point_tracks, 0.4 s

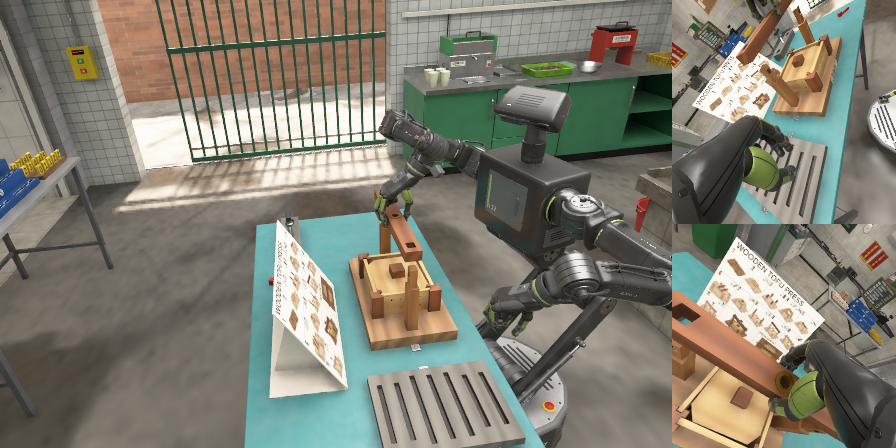R 165 -15 1260, 6 87 50, -99 11 -8, 38, tips 16 19 125, 24 73 126, 7 73 125, -10 43 56, -22 42 51. L 378 228 989, 5 87 49, 79 27 -55, 19, tips 15 -30 125, 24 -64 126, 6 -64 125, -10 -41 66, -22 -39 59. Base. Camera 903, -6 -87 -49
0: (394.2, 178.4, 1.200)
1: (404.0, 216.4, 1.262)
2: (383.6, 218.7, 1.257)
3: (0.016, 0.019, 0.125)
4: (0.024, 0.073, 0.126)
5: (0.007, 0.073, 0.125)
6: (-0.010, 0.043, 0.056)
7: (-0.022, 0.042, 0.051)
10: (514.4, 282.7, 0.930)
11: (515.3, 329.9, 0.978)
12: (497.6, 322.9, 1.000)
13: (0.015, -0.030, 0.125)
14: (0.024, -0.064, 0.126)
15: (0.006, -0.064, 0.125)
16: (-0.010, -0.041, 0.066)
17: (-0.022, -0.039, 0.059)
base: (0.000, 0.000, 0.000)

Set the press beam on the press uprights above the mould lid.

0: (396.5, 183.8, 1.201)
1: (403.7, 221.8, 1.262)
2: (388.5, 223.6, 1.259)
3: (0.018, 0.044, 0.119)
4: (0.023, 0.059, 0.123)
5: (0.006, 0.062, 0.122)
6: (-0.010, 0.042, 0.056)
7: (-0.021, 0.041, 0.051)
10: (513.8, 282.2, 0.931)
11: (514.9, 329.5, 0.979)
12: (497.1, 322.5, 1.001)
13: (0.015, -0.029, 0.125)
17: (-0.021, -0.039, 0.059)
